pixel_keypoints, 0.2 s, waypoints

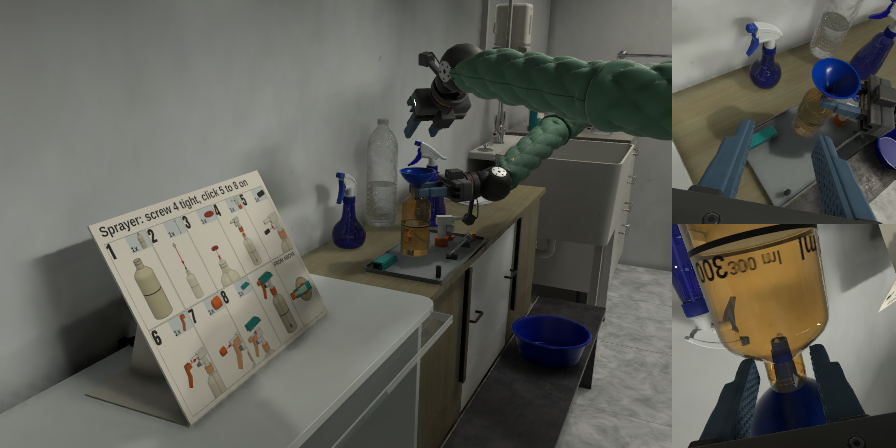R 201 -82 1620, -96 9 -26, 28 27 -92, 40. L 177 -193 1372, -25 42 87, 94 -9 32, 46. Base. Camera 535, 0 -96 -28

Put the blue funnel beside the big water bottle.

R620441497571443497580450497 L606308500598358500569360500 B500500500
